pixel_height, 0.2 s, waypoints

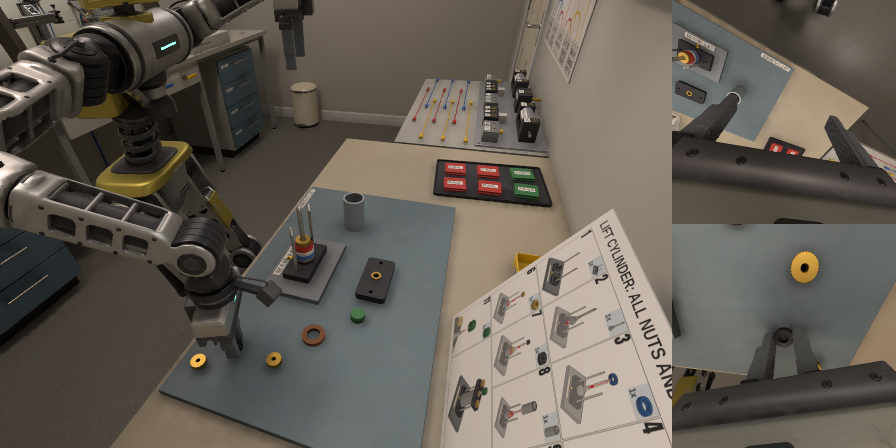R -191 500 350, 0 100 0, 6 0 -100, 23. L -94 167 826, 0 100 0, 7 0 100, 110. Base. Camera 526, -3 60 80, 100 5 0

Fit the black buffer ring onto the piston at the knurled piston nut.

R232338036500500500477 B500500500
